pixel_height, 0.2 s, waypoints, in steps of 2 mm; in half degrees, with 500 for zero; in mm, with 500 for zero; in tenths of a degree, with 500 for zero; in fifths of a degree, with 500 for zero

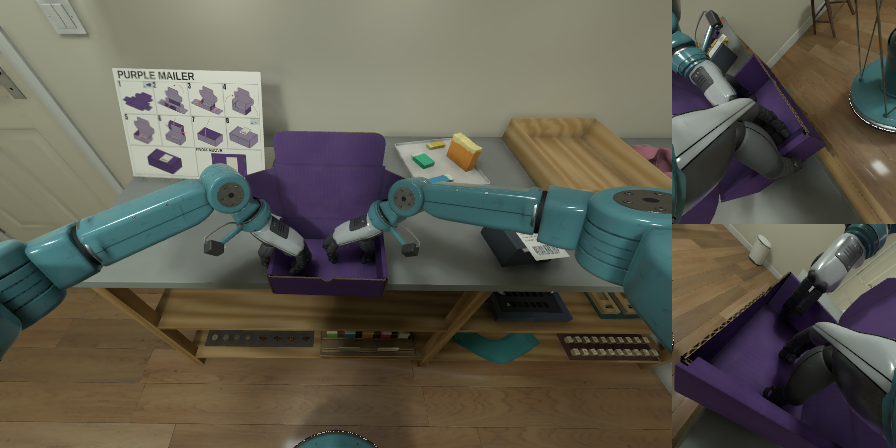R 31 530 360, -1 100 1, -100 -1 10, 52, tips 15 13 124, 21 80 125, 4 81 125. L -116 503 322, -20 98 1, -98 -20 -1, 35, tips 15 -22 124, 21 -70 125, 4 -73 124. Base. Head 0 49. Camera 1347, 0 75 66, 100 0 0

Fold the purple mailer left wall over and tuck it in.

R349260405500500501498t500502500i500501500m500500500 L281267419499499498483t501487498i500504499m500505500 B500500500
